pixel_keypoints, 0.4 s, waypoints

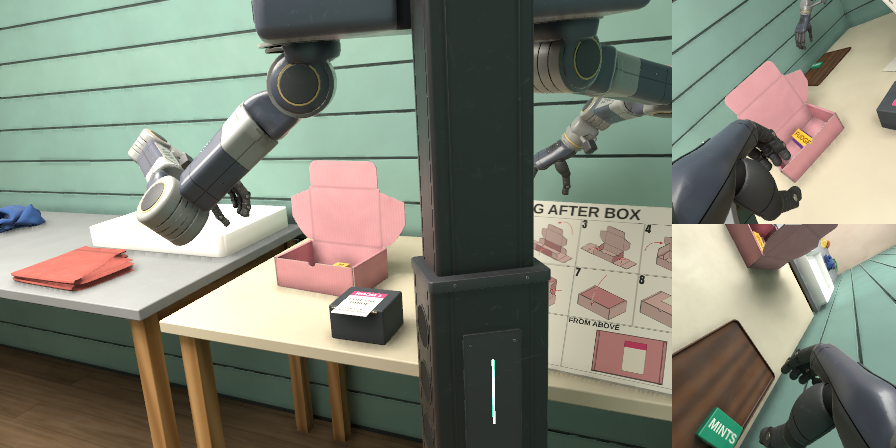R 552 -88 1527, 17 82 54, -95 -1 31, 72, tips 15 3 125, 21 90 126, 4 90 125, -12 90 122, -28 91 108. L -229 -18 1325, 31 89 33, -76 44 -48, 35, tips 15 -22 124, 21 -72 125, 4 -72 125, -12 -72 121, -27 -74 109. Base. Camera 532, -8 -96 -25

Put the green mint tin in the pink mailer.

R724387518740445517706446519t500500500i500500500m500500500r500500500l500502500 L379414500388495499410478501t500500500i500500500m500500500r500500500l500500500 B500500500
